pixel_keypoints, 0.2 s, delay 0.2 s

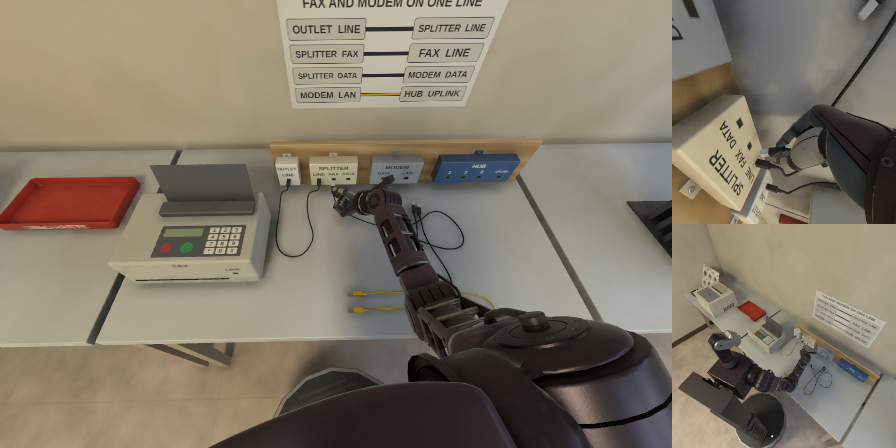R 0 -96 790, -71 -56 43, 2 60 80, 0, tips 9 32 105, 14 49 106, 5 38 53, -9 36 47, -18 35 43. Base. Head -19 55. Camera 655, 0 -57 -82

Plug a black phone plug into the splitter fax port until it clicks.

R530481502499442500499453506t505511497i501489496r500500500l500500500 B500500500
